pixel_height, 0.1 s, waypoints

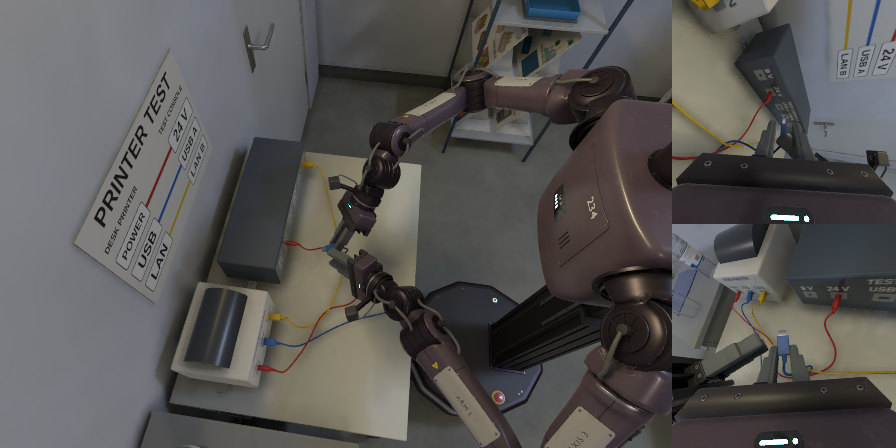R -1 884 415, -48 72 -51, -27 43 86, 16. L -6 872 374, -68 38 63, -12 -90 41, 22. Base. Camera 1027, 0 88 47, 100 0 0

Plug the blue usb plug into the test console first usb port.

R336240142502502500484 L342264165500499500500 B500500500
